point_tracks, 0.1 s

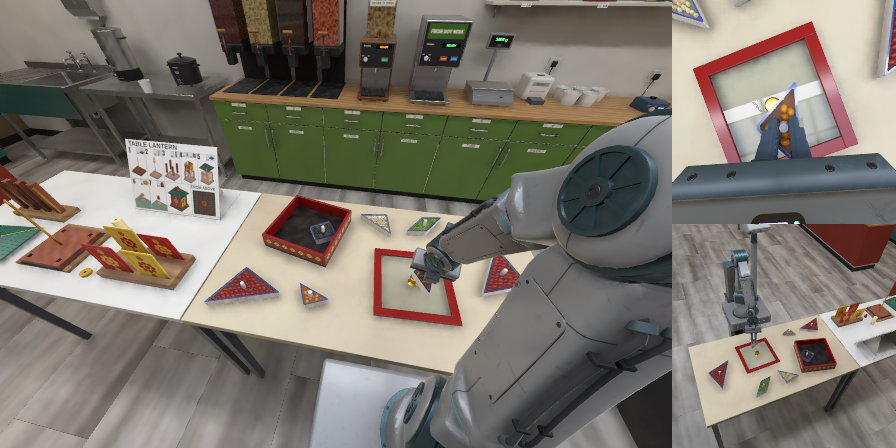R 267 142 687, 15 40 90, 92 28 -28, 12. Base. Camera 1566, 0 -71 -71
0: (436.3, 261.1, 0.579)
1: (420.9, 269.8, 0.692)
2: (432.2, 273.5, 0.683)
base: (0.000, 0.000, 0.000)

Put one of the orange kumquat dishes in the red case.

0: (414.5, 252.7, 0.599)
1: (404.9, 263.0, 0.710)
2: (411.7, 265.3, 0.704)
